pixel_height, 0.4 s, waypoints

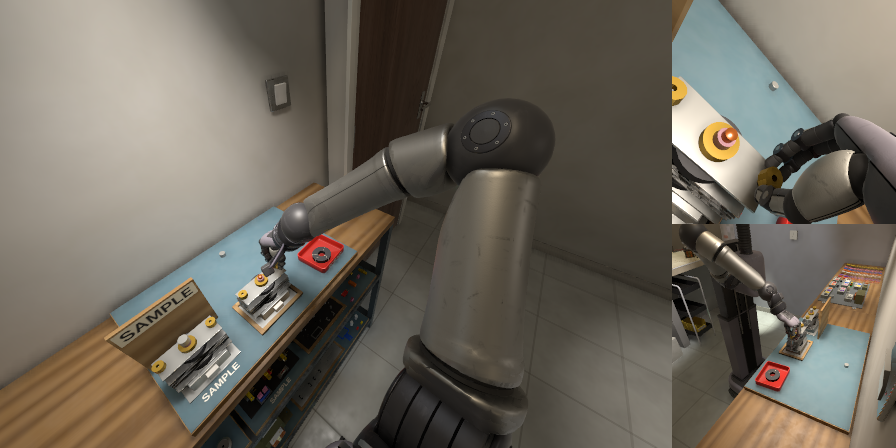R -143 459 369, 0 100 0, -76 0 65, 12, tips 13 26 104, 20 51 105, 5 50 105, -9 36 48. Base. Camera 584, 0 67 74, 100 0 0

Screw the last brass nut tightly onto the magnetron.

R276263121500518499488t501511497i499493498m500494497r500500499 B500500500
